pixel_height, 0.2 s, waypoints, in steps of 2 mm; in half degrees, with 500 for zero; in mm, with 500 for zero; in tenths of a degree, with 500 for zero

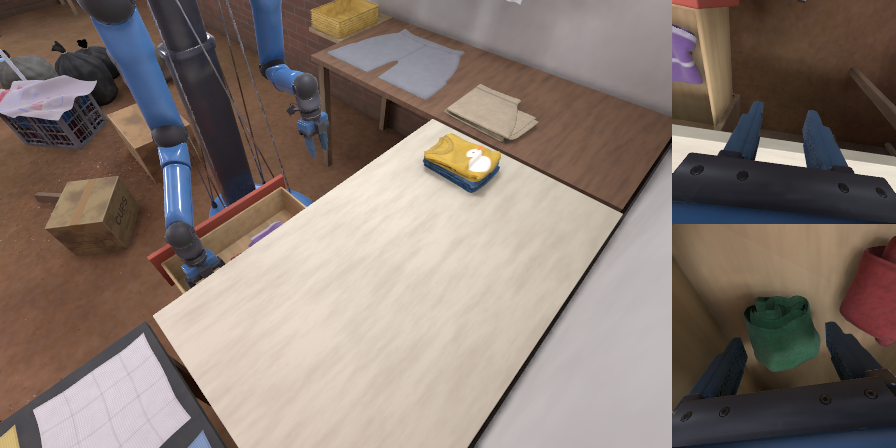R -403 956 509, 20 96 -21, 72 0 69, 89. L -75 755 931, 12 98 -12, 72 0 69, 46. Base. Camera 1566, -1 78 62, 100 2 0

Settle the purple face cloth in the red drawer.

R205267345506495508494 L318149405 B500500500
